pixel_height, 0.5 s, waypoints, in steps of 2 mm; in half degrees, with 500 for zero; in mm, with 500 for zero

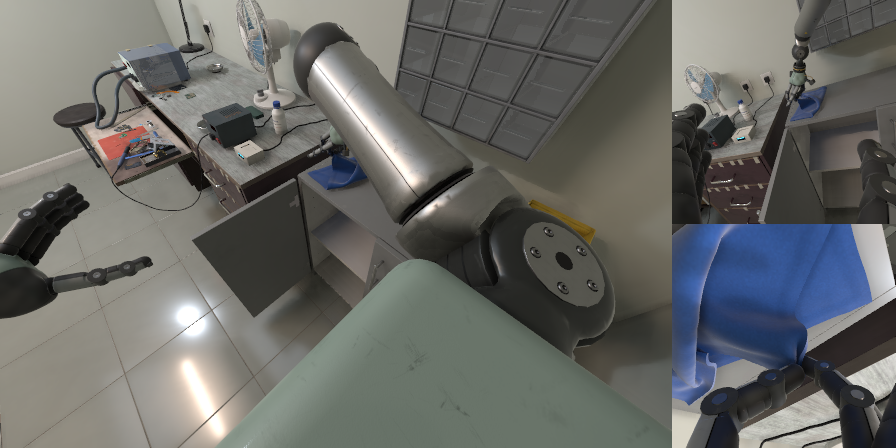R 8 517 755, -18 93 33, -98 -13 -17, 0, tips 0 7 134, 23 104 128, 0 18 150, -23 49 147. L -364 304 229, 55 8 83, 73 43 -53, 126, tips 0 76 145, 23 -74 147, 0 -74 147, -23 -74 147. Camera 1392, 0 78 63, 100 0 0

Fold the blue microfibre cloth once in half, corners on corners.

R328157443500463486501t500505497i500501499m500488496r500500500 L104231544
